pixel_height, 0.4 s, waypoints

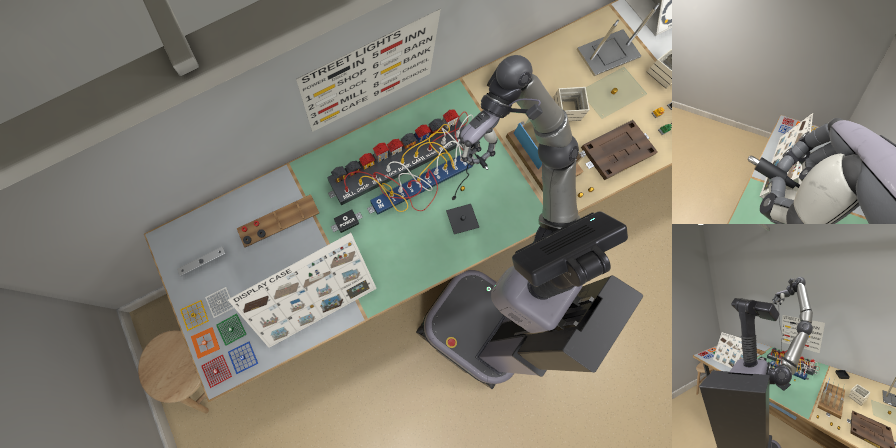R 228 1039 425, 19 80 -56, -95 0 -32, 1, tips 14 28 90, 16 46 91, 5 38 52, -8 37 46. Base. Camera 1687, -9 96 27, 100 9 0

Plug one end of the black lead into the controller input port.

R478162648500500500499t501510495i502490494m500500500r500500500 B514609445
